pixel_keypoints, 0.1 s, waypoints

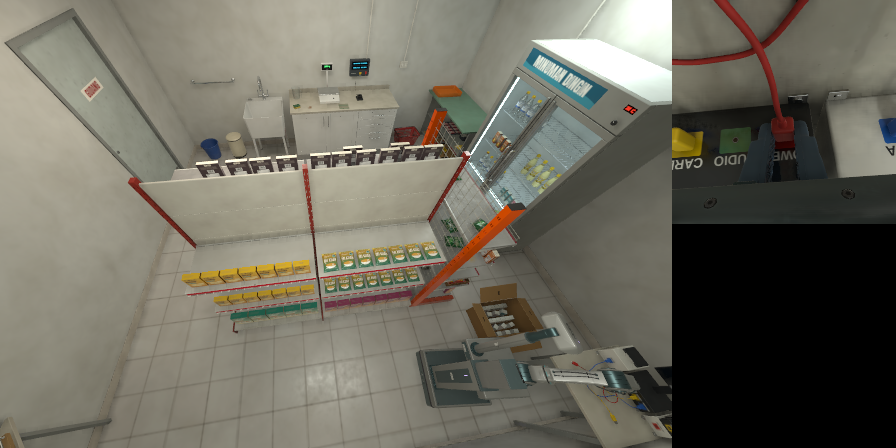R 1876 1024 1473, 67 33 67, -15 -82 55, 17. Base. Camera 1804, 2 -57 -82

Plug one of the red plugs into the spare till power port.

R787733502785732505784727497 B500500500
